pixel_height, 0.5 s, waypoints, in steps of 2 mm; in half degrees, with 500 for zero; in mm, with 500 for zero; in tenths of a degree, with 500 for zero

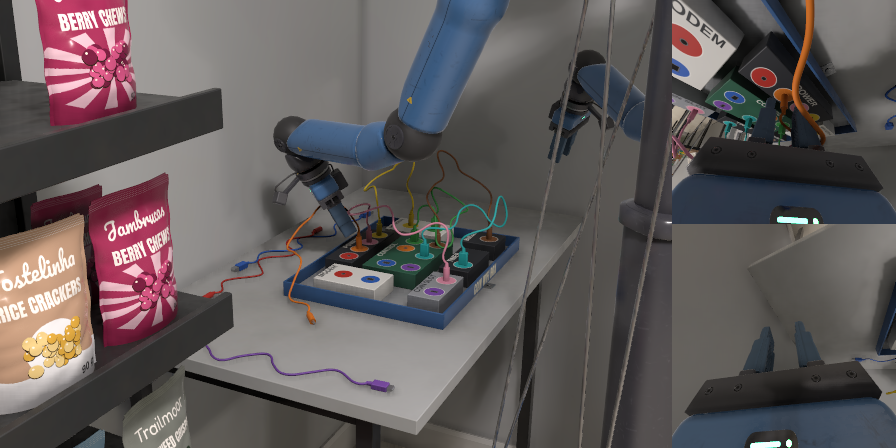R 506 488 1910, -11 92 38, -66 22 -72, 32. L 16 577 1662, 47 88 9, -21 1 98, 25. Base. Camera 1468, 0 33 95, 100 1 0

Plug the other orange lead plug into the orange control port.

R558151490 L315192488490456513505 B500500500
